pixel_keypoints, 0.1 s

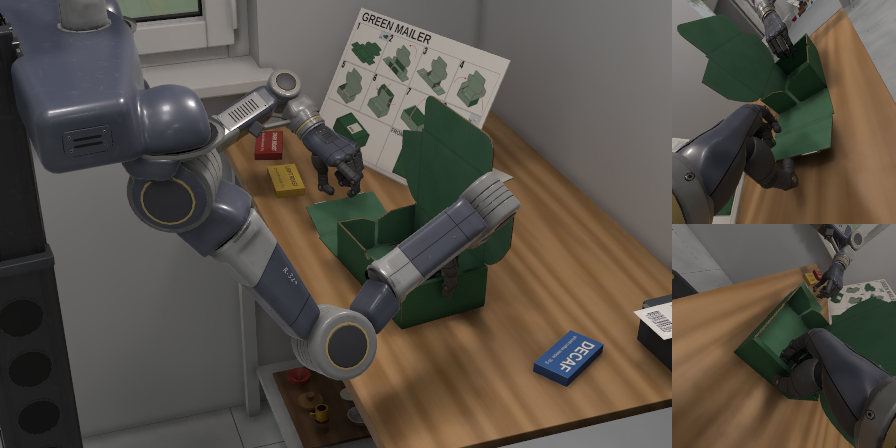R 168 98 1647, 12 82 56, -53 -42 73, 16, tips 15 32 125, 21 63 125, 4 62 125, -13 61 122, -27 65 110. L 12 -50 1955, 26 90 34, -64 -10 76, 28, tips 16 -17 107, 16 -77 107, 6 -44 74, -10 -40 66, -22 -39 60. Base. Camera 1769, 0 -87 -50

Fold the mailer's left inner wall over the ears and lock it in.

R598498500608596502599584498t500505500i500495500m500495500r500494500l500494500 L484390512498477507512477508t500500500i500501500m500500500r500500500l500500499 B500500500
